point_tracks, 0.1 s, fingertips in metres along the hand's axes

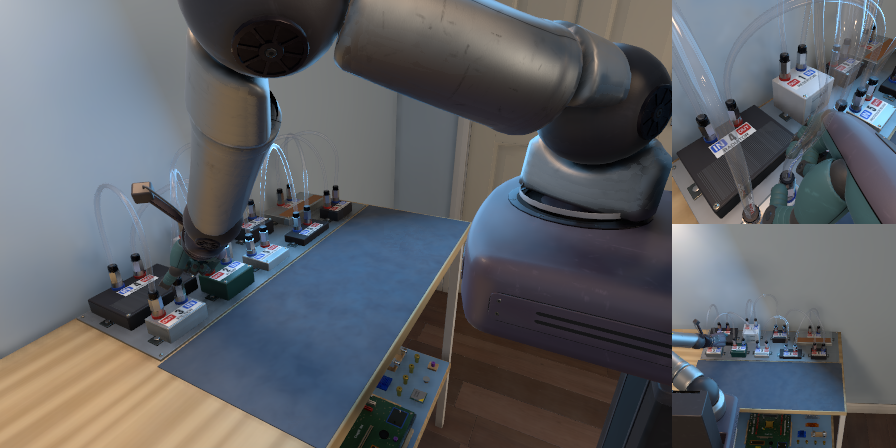R -288 93 712, -57 74 35, 4 -40 91, 16, tips 17 25 107, 17 69 107, 6 43 74, -10 40 66, -21 39 59. Base. Camera 451, -3 -91 -40
0: (202.2, 225.3, 0.669)
1: (167.0, 281.5, 0.695)
2: (175.5, 270.7, 0.728)
3 thumb: (0.017, 0.025, 0.107)
4 index: (0.017, 0.069, 0.107)
5 middle: (0.006, 0.043, 0.074)
6 ring: (-0.010, 0.040, 0.066)
7 little: (-0.021, 0.039, 0.059)
base: (0.000, 0.000, 0.000)

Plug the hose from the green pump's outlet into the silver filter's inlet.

0: (203.0, 224.7, 0.669)
1: (167.9, 281.0, 0.694)
2: (176.3, 270.3, 0.727)
3 thumb: (0.017, 0.025, 0.106)
4 index: (0.017, 0.068, 0.107)
6 ring: (-0.010, 0.041, 0.066)
7 little: (-0.021, 0.040, 0.059)
